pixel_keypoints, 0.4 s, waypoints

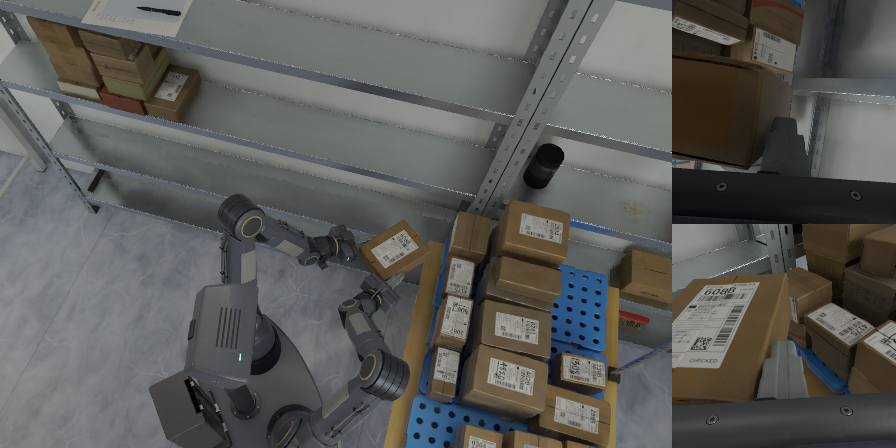R 192 162 1625, 66 -41 63, 68 67 -28, 0. L 104 47 1685, 86 -15 49, -41 -77 49, 0. Base. Camera 2583, 2 -48 -87

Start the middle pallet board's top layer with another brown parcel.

R536605500557569501563579500 L500532498531518498535529496 B499483475
